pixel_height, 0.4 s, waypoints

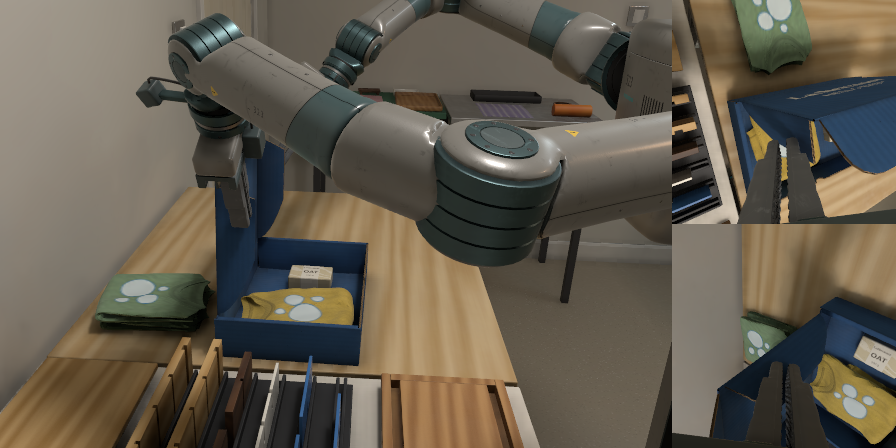R -93 331 1141, -54 74 -40, 83 56 -7, 5. L -122 323 830, 4 88 47, 8 -47 88, 7. Base. Camera 557, 1 37 93, 100 -3 0

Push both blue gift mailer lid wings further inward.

R290159222500500500502 L255218228500500500502 B500500500
